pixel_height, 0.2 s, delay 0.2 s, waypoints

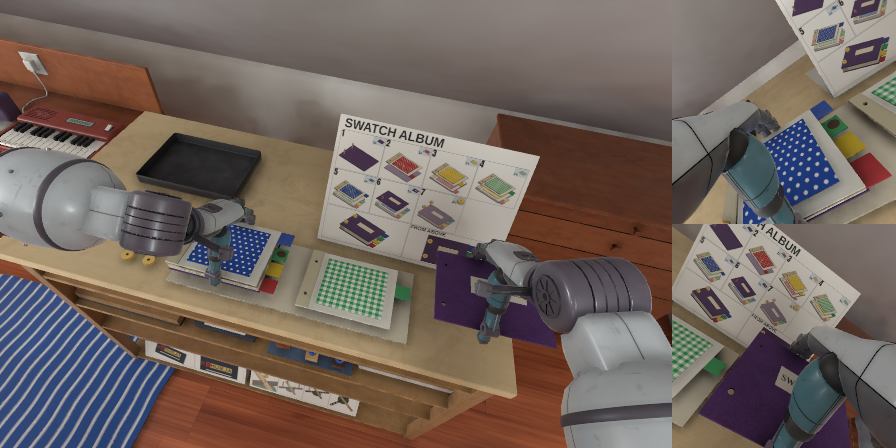R 310 540 294, 0 100 -1, 23 1 97, 119, tips 22 -25 145, 30 140 147, 6 136 151. L -181 607 418, 0 100 2, -24 2 -97, 119, tips 21 20 147, 30 -139 147, 6 -140 149. Base. Camera 672, 6 77 64, 100 -7 0

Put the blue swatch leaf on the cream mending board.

R480293132499501499500t499505501i499488504m499494501 L239240095500500500500t500490503i500507502m500505501 B500500500
